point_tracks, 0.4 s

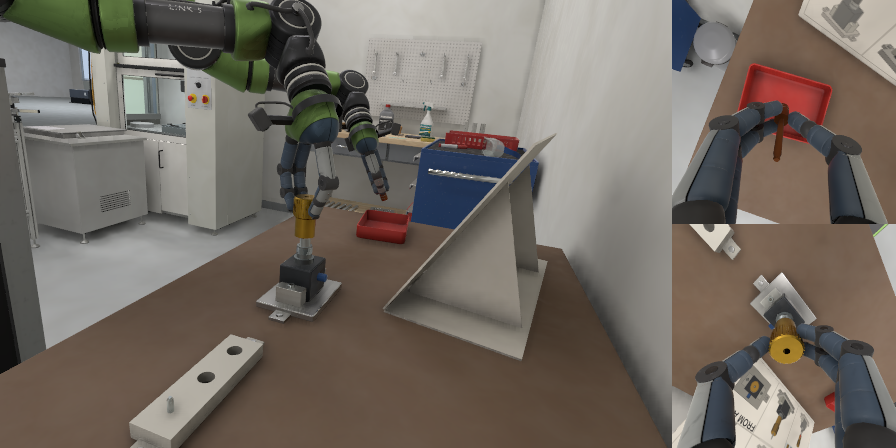R -42 -29 571, -8 95 30, -57 -29 77, 27, tips 0 -22 145, 12 22 146, -12 23 147. L 104 -85 929, 34 90 27, -4 30 -95, 6, tips 0 12 145, 12 -10 146, -12 -11 146. Base. Camera 296, 8 -95 -30
0: (311.2, 115.6, 0.535)
1: (314.5, 207.0, 0.553)
2: (297.5, 198.5, 0.590)
3: (0.000, -0.022, 0.145)
4: (0.012, 0.022, 0.146)
5: (-0.012, 0.023, 0.147)
10: (363.1, 136.4, 0.897)
11: (380.2, 187.4, 0.917)
12: (379.4, 185.0, 0.942)
13: (0.000, 0.012, 0.145)
14: (0.012, -0.010, 0.146)
15: (-0.012, -0.011, 0.146)
base: (0.000, 0.000, 0.000)

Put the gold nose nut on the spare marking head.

0: (311.9, 118.1, 0.535)
1: (312.5, 207.9, 0.560)
2: (300.7, 201.8, 0.585)
3: (0.000, -0.008, 0.140)
4: (0.012, 0.010, 0.142)
5: (-0.012, 0.011, 0.143)
10: (363.0, 136.3, 0.897)
11: (380.0, 187.1, 0.920)
12: (379.5, 185.2, 0.939)
13: (0.000, 0.008, 0.144)
14: (0.012, -0.006, 0.144)
15: (-0.012, -0.007, 0.145)
